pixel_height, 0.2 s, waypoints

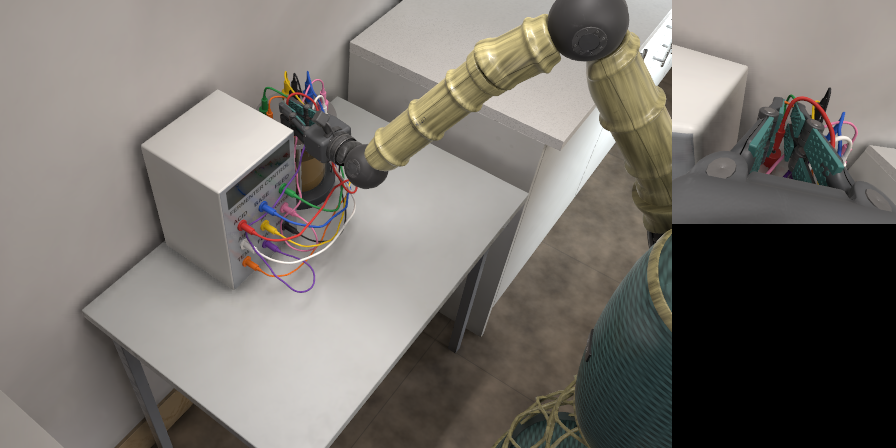R -76 994 1144, -66 7 74, 75 -1 67, 12. Base. Camera 1283, 1 76 65, 100 -2 0

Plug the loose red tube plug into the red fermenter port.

R291114283500500500488 B500500500
